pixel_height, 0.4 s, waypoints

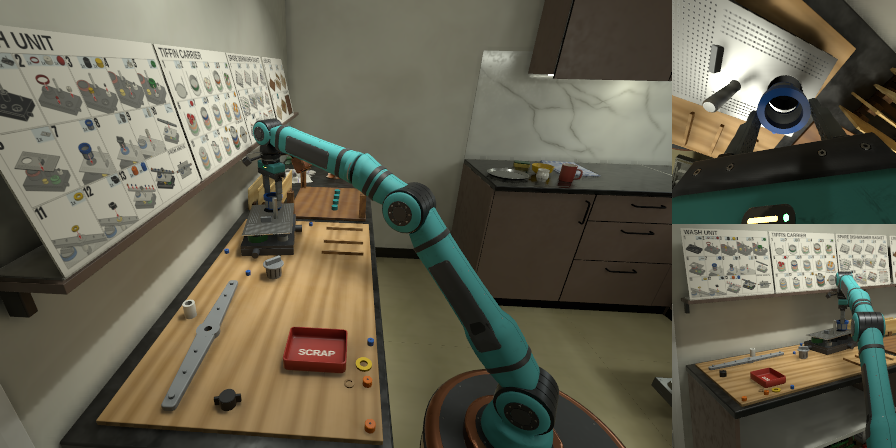R -222 425 1180, 1 100 1, -67 0 75, 68. Camera 579, 1 42 91, 100 -2 0

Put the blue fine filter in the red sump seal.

R271194153500500501491
